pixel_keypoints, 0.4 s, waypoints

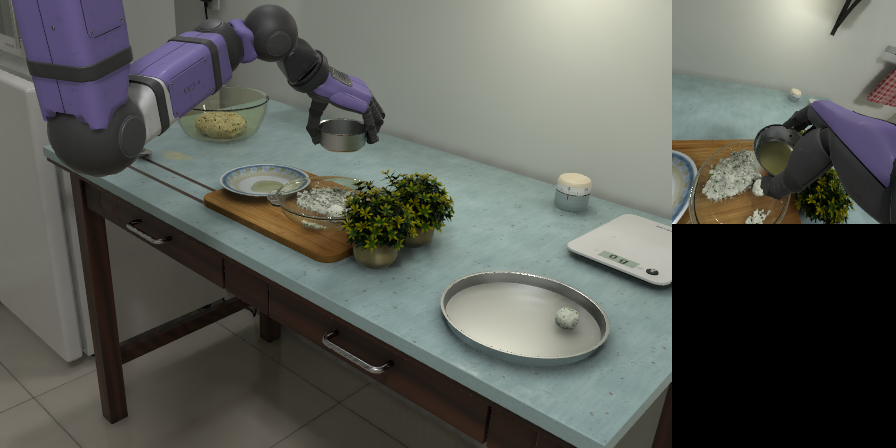R 13 -150 1131, -1 70 72, 96 -18 20, 73, tips 15 3 123, 22 92 122, 4 89 123, -12 85 120, -28 86 105. Base. Camera 1272, 3 -91 -42

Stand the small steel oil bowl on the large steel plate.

R564298395544403414597401383t501518499i499486501m499498499r500500500l500500500
